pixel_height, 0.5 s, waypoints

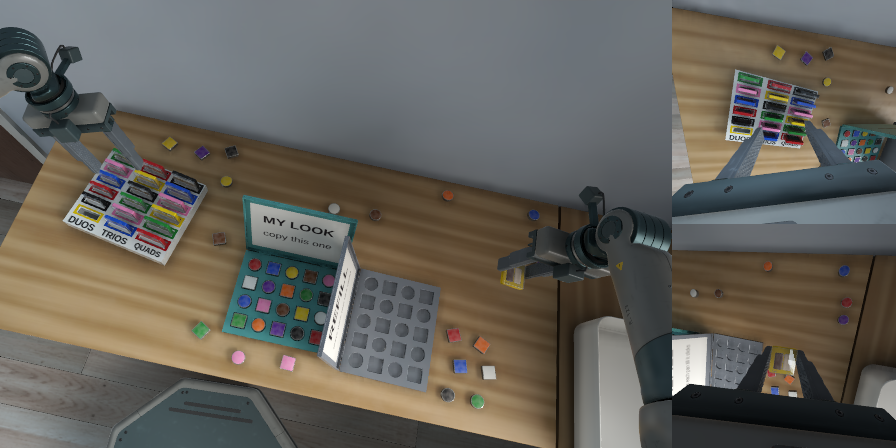R 412 810 245, -18 98 10, 96 20 -22, 45. L -373 802 438, 18 98 -11, 98 -18 3, 76. Camera 978, 7 93 37, 100 -7 0

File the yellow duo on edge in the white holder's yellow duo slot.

R478249206495547521489 L155160215483468488500
